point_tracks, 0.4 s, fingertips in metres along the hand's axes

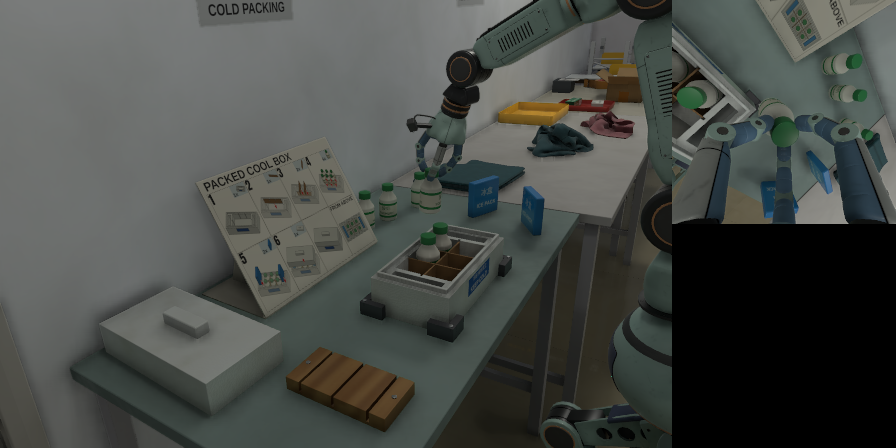R 224 -123 1216, -20 78 59, 24 -54 81, 27, tips 0 -21 147, 19 11 146, -19 11 146. Base. Camera 566, -6 -92 -38
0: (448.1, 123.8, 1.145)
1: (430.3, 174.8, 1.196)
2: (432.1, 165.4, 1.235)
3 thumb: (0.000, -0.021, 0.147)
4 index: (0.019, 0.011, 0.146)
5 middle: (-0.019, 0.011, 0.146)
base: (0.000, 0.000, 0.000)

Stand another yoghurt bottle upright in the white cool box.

0: (438.0, 122.5, 1.055)
1: (419.5, 176.7, 1.110)
2: (420.3, 169.7, 1.137)
3 thumb: (0.000, -0.008, 0.141)
4 index: (0.004, 0.002, 0.139)
5 middle: (-0.004, 0.002, 0.139)
